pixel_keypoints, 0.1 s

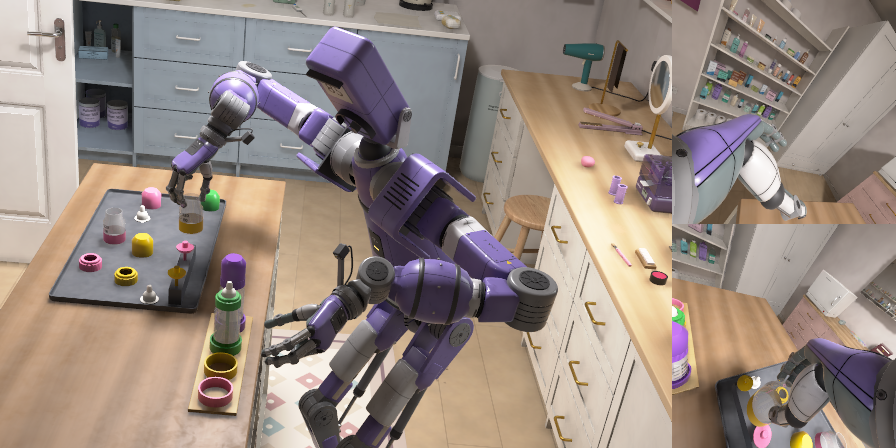R -332 -58 2049, -10 88 46, -79 21 -58, 37, tips 15 19 124, 24 71 125, 6 72 125, -10 43 56. L -113 200 1550, -94 31 10, -6 -47 88, 80, tips 15 1 124, 24 -94 125, 6 -94 125, -10 -41 66. Base. Camera 1155, 10 -88 -46

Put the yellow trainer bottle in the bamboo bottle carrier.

R358392473364463472349469475t501511498i499496499m500494498r500500500 L499639500435646500434696500t500500500i500500501m500500500r500500500 B500500500
